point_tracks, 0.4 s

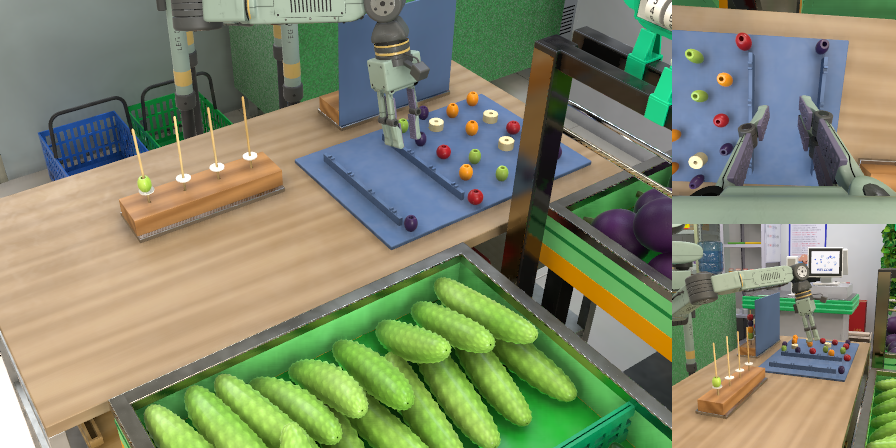R 127 -169 1536, 17 90 40, -82 35 -46, 37. Base. Camera 934, -1 -79 -61
0: (394.2, 69.2, 1.488)
1: (415.0, 127.6, 1.549)
2: (391.0, 136.9, 1.523)
base: (0.000, 0.000, 0.000)

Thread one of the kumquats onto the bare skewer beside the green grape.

0: (449.5, 83.2, 1.531)
1: (467.9, 140.1, 1.590)
2: (444.3, 148.7, 1.566)
